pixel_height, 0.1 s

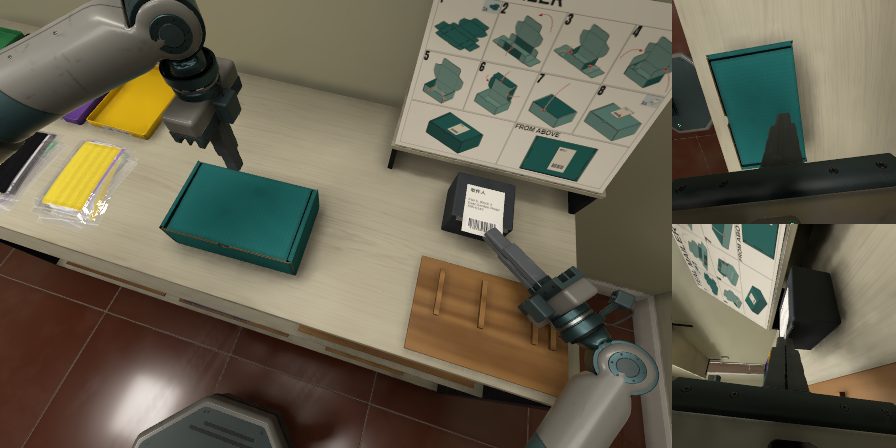R 301 549 241, -47 15 87, 7 99 -13, 0. L -184 466 352, 0 100 0, 28 0 96, 0. Base. Camera 629, 0 90 44, 100 0 0

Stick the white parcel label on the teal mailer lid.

R499231107499500499499 L233161163 B500500500
